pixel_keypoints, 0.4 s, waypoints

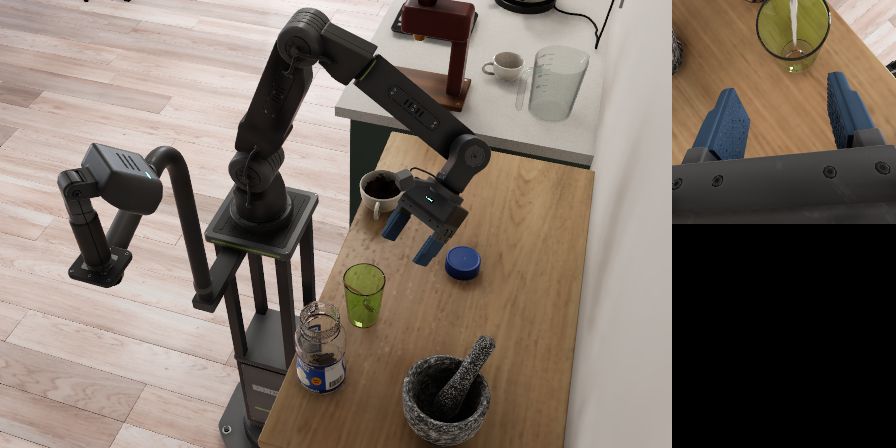R 118 35 1201, -55 82 18, -65 -55 53, 65. Camera 1976, -1 -70 -72

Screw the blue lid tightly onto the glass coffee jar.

R632437518638545552589502553
